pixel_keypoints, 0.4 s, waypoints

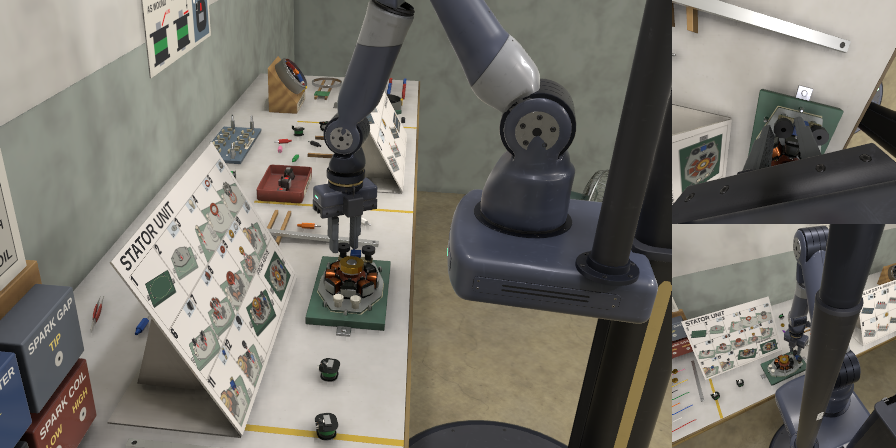R 15 37 1281, -2 89 46, 91 -17 37, 31. Base. Camera 1483, 2 -89 -46

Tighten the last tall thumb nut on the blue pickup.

R508442501500536493513520509 B500500500
